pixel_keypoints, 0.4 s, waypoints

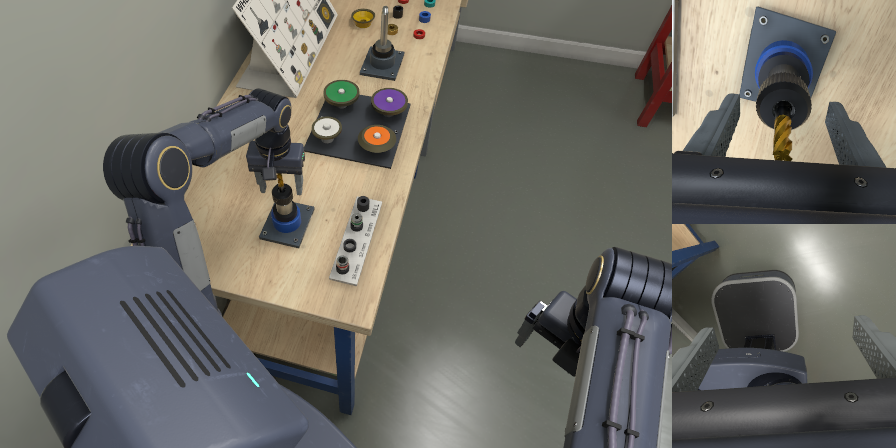R 306 194 716, 2 58 81, 71 56 -43, 110. L -120 -80 1156, 3 58 81, -99 -7 8, 69. Base. Camera 1030, -3 -58 -81

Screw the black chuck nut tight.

R756656500682664500767761500 L432343422418406429461410429 B500500500
